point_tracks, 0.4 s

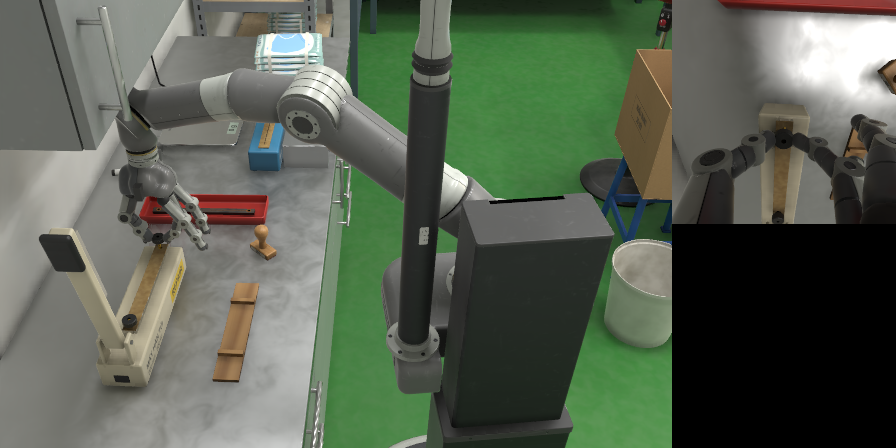R -374 20 1509, 2 83 56, 100 2 -6, 20, tips 0 -23 175, 30 94 176, 0 20 177, -30 100 174. Base. Camera 1980, -2 -77 -63
0: (147.1, 183.4, 1.442)
1: (147.1, 232.3, 1.511)
2: (165.9, 232.7, 1.508)
3: (0.000, -0.023, 0.175)
4: (0.030, 0.094, 0.176)
5: (0.000, 0.020, 0.177)
6: (-0.030, 0.100, 0.174)
base: (0.000, 0.000, 0.000)

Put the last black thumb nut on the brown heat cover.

0: (147.9, 186.9, 1.447)
1: (151.2, 235.4, 1.515)
2: (163.1, 235.7, 1.514)
3: (0.000, -0.021, 0.175)
5: (0.000, 0.016, 0.176)
